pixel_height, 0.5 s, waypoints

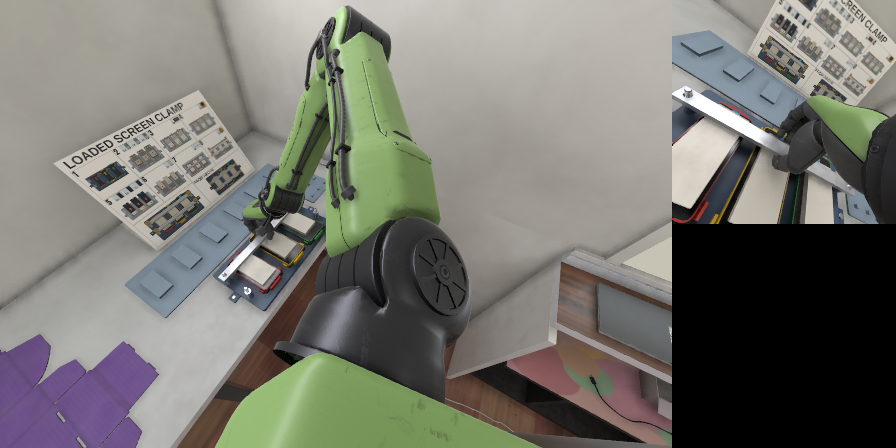R -208 586 416, -1 100 -1, -84 0 54, 29, tips 14 25 124, 24 68 125, 6 69 125, -10 40 66. Base. Head -68 53. Camera 643, 0 79 61, 100 0 0

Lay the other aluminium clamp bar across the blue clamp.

R254211149500500501501t500500500i500500500m500500500r500500500 B500500500 E501500
